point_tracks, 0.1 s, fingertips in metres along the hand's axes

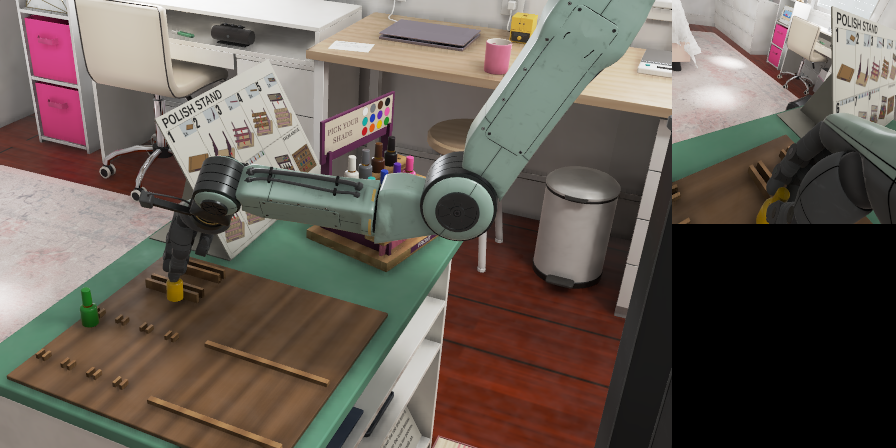R -273 74 1343, -33 84 43, -11 -48 87, 6, tips 19 43 148, 31 67 150, 8 68 150, -13 48 73. Base. Camera 803, 2 -88 -48
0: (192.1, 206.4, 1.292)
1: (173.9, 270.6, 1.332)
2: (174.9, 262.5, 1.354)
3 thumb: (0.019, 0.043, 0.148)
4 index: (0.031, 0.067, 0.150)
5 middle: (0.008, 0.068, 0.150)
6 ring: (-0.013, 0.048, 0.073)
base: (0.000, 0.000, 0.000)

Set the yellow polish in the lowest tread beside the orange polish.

0: (200.9, 195.6, 1.291)
1: (182.6, 259.2, 1.334)
2: (183.3, 253.1, 1.351)
3 thumb: (0.021, 0.054, 0.145)
4 index: (0.030, 0.061, 0.148)
5 middle: (0.008, 0.062, 0.148)
6 ring: (-0.013, 0.049, 0.071)
base: (0.000, 0.000, -0.001)
